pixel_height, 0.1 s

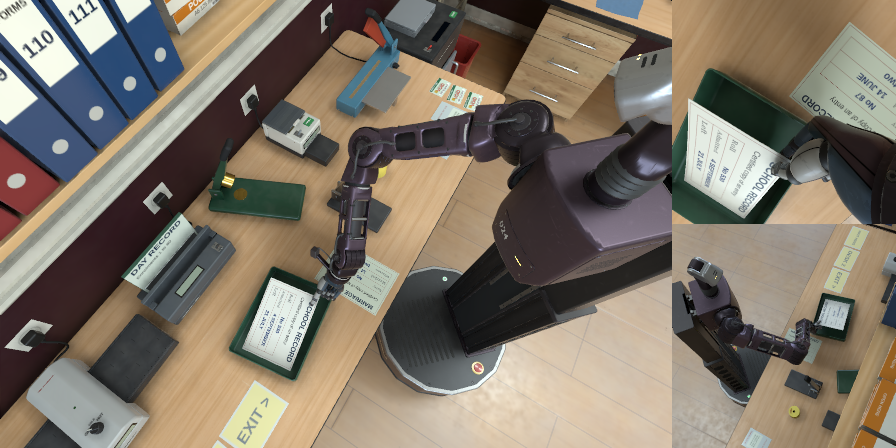R -60 1034 252, -57 45 -68, 18 88 43, 0, tips 13 33 105, 14 43 106, 5 37 56, -8 35 50, -18 34 45. Camera 1102, 0 91 43, 100 0 0

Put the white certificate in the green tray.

R314300057514500494501t500496499i500503500m500500500r500499501l500500500
